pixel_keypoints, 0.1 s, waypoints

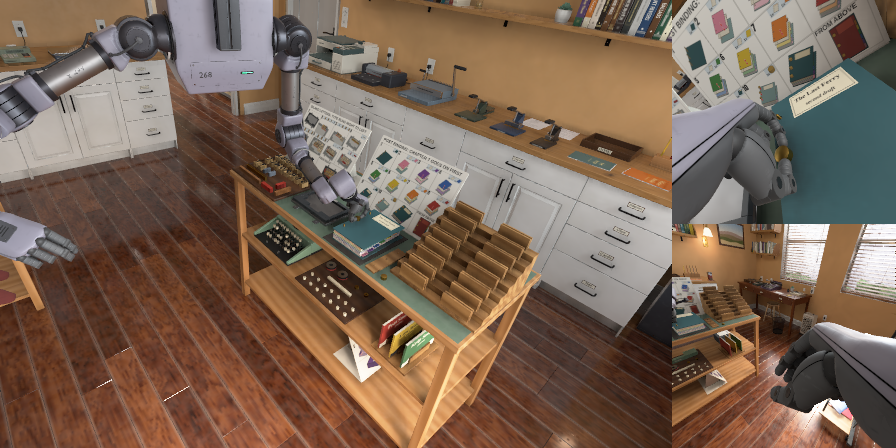R -573 56 825, 25 49 84, 91 17 -38, 14, tips 15 32 125, 22 62 125, 5 61 126, -11 40 66, -27 37 60. L 80 -16 1485, -9 82 57, -61 41 -68, 7, tips 16 -31 107, 22 -62 108, 5 -44 65, -12 -41 57, -27 -38 53. Base. Camera 867, 8 -82 -56

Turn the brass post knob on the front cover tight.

R177497501224536502236541499t500500500i500500500r500500499l500500500 L524452501518492504522491497t501488495i499512494m500499498r500500499l500500499 B500500500
